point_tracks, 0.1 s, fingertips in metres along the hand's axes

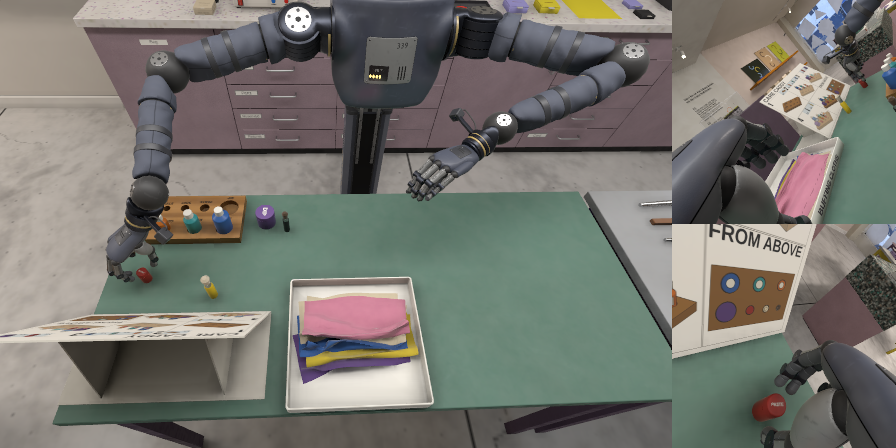R -474 109 869, -3 59 81, -79 48 -38, 42, tips 15 18 124, 24 75 125, 6 75 125, -10 40 66, -22 39 60. L 202 -78 838, -46 75 47, 69 -3 72, 65, tips 15 -7 124, 21 -87 126, 4 -87 125, -12 -88 121, -27 -89 109. Base. Camera 826, 3 -59 -80
0: (117.1, 240.7, 0.773)
1: (152.6, 261.3, 0.881)
2: (127.1, 274.7, 0.858)
3 thumb: (0.015, 0.018, 0.124)
4 index: (0.024, 0.075, 0.125)
5 middle: (0.006, 0.075, 0.125)
6 ring: (-0.010, 0.040, 0.066)
7 little: (-0.022, 0.039, 0.060)
10: (452.7, 145.9, 0.781)
11: (430.2, 190.2, 0.868)
12: (411.3, 188.9, 0.807)
13 thumb: (0.015, -0.007, 0.124)
14 index: (0.021, -0.087, 0.126)
15 middle: (0.004, -0.087, 0.125)
16 ring: (-0.012, -0.088, 0.121)
17 little: (-0.027, -0.089, 0.109)
base: (0.000, 0.000, 0.000)

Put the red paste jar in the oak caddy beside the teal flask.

0: (118.7, 242.9, 0.779)
1: (153.8, 263.0, 0.888)
2: (128.4, 276.4, 0.864)
7 little: (-0.021, 0.039, 0.059)
10: (452.8, 145.9, 0.781)
11: (430.2, 190.2, 0.868)
12: (411.4, 188.9, 0.807)
17 little: (-0.027, -0.090, 0.109)
